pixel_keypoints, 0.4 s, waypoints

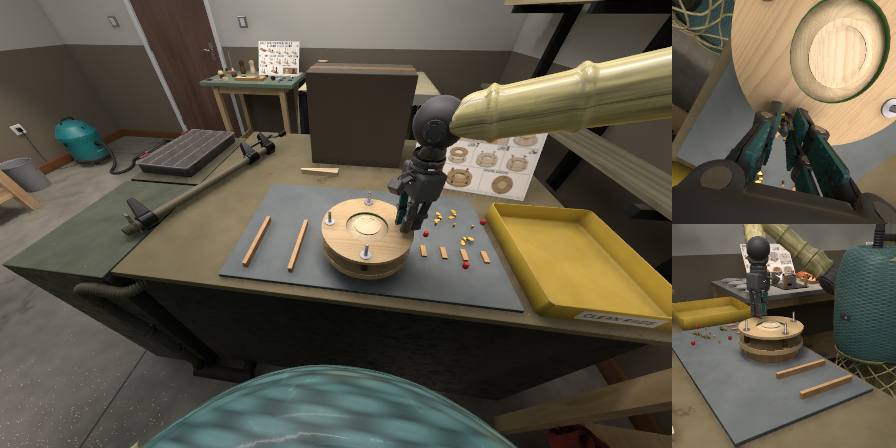R 178 -7 548, 0 72 69, -23 -68 70, 17. Camera 516, 0 -73 -69

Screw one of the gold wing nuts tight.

R584430499573500504569488495
